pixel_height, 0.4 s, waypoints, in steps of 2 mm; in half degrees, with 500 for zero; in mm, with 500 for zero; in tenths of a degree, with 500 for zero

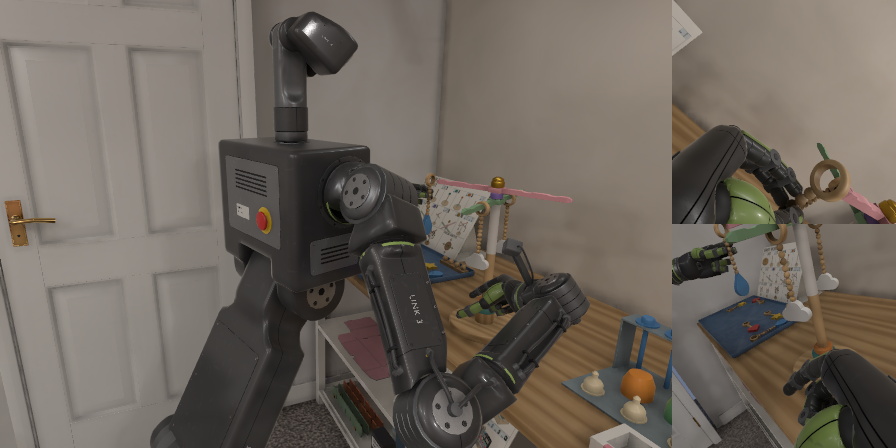R 271 394 827, -66 60 46, 52 -8 85, 47, tips 15 4 125, 16 89 126, 6 43 74, -10 40 66, -21 39 60. L 255 252 1224, 71 1 -71, -71 -1 -71, 5, tips 15 -35 125, 24 -55 125, 7 -54 125, -10 -42 56, -22 -42 51. Base. Camera 1383, 0 27 96, 100 0 0

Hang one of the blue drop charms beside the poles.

R469302495500500500499t500500500m500500500r500500499l500500500 L444197565502498497495t501487496i498505499m499505497r500500500l501501500 B500500500
